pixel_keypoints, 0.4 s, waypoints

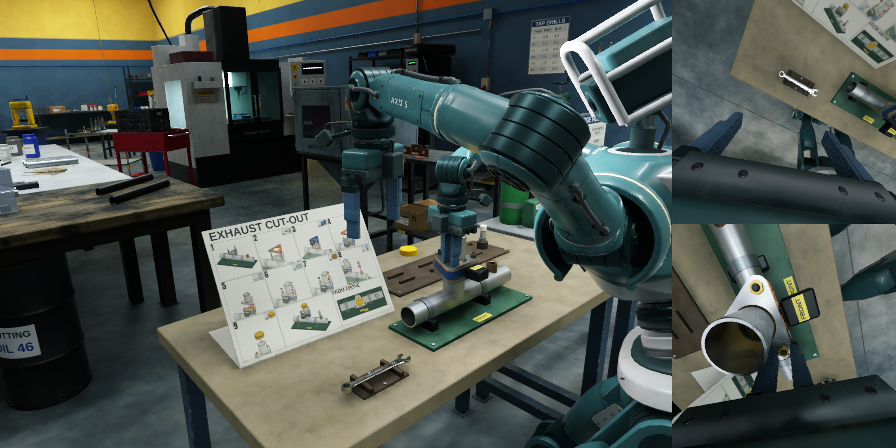R 264 82 1103, 4 96 28, 50 22 -84, 18. L 63 -5 782, 4 96 28, 60 -25 76, 110. Base. Camera 554, -4 -96 -28

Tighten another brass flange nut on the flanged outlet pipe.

R616477498606551488622552509 L536385500 B500500500
